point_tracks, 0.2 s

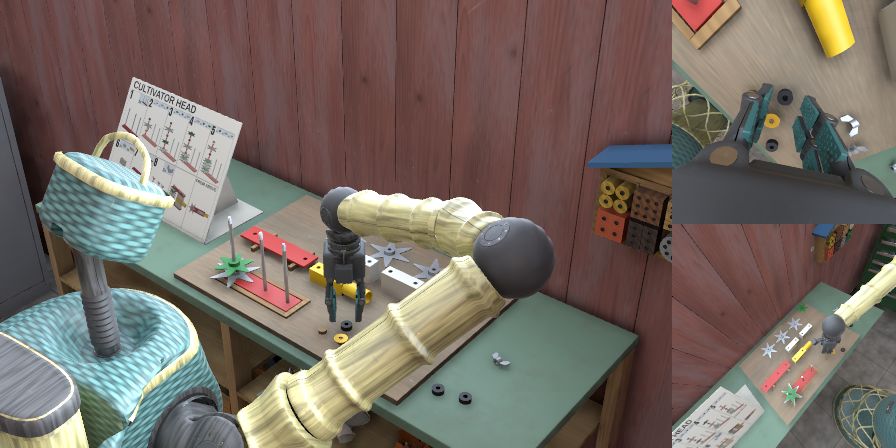R 20 168 1822, 3 84 54, 100 -1 -4, 38. Camera 1194, -3 -84 -54
0: (343.7, 257.5, 1.758)
1: (330.4, 306.6, 1.823)
2: (359.4, 306.6, 1.821)

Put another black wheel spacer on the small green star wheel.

0: (343.8, 264.2, 1.770)
1: (330.6, 312.8, 1.836)
2: (359.4, 312.7, 1.833)
